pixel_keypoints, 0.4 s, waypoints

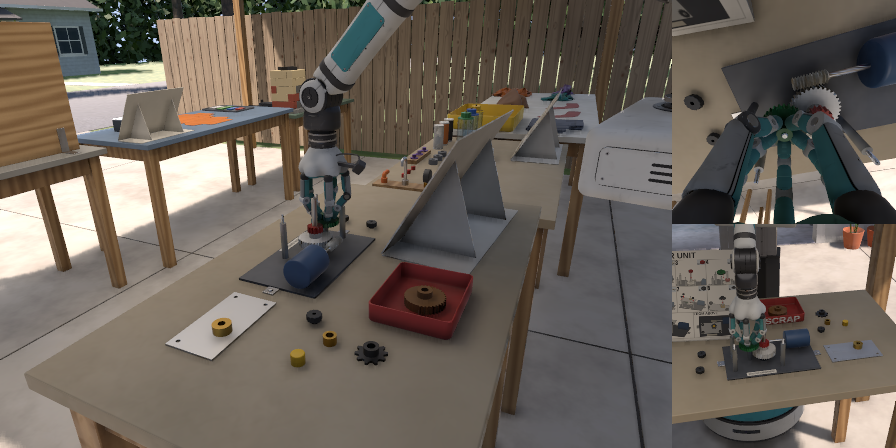R -24 -26 1017, 2 93 37, -100 -1 9, 18, tips 0 -17 147, 16 -5 147, 10 14 147, -10 14 147, -15 -5 146. Camera 438, -3 -93 -37

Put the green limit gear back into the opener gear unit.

R486402500499481500478481501t500495499i505499499m503504499r497504499l494498500
